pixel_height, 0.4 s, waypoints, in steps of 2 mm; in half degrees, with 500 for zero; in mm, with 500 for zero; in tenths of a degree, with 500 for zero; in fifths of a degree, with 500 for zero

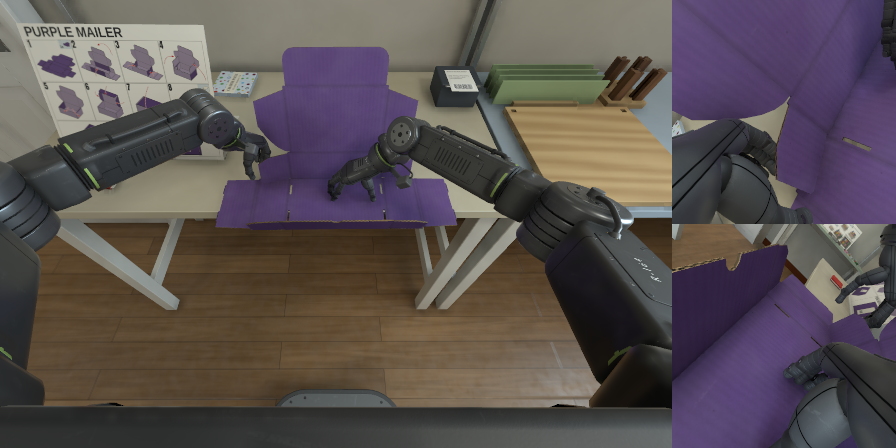R 41 540 447, -1 100 1, -100 -1 5, 81, tips 13 -8 104, 17 87 105, 2 89 104, -11 90 102, -24 88 86. L -182 493 492, -6 99 -12, -37 -13 -92, 40, tips 13 -15 104, 17 -67 105, 3 -68 104, -10 -71 102, -23 -72 92. Base. Head 0 55. Camera 1372, 0 83 56, 100 0 0

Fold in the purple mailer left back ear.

R353199413499500498499t500499500i500501500m502500501r500500500l500500500 L276180441513478495511t500507500i501494500m500497501r500499500l500499500 B501500500
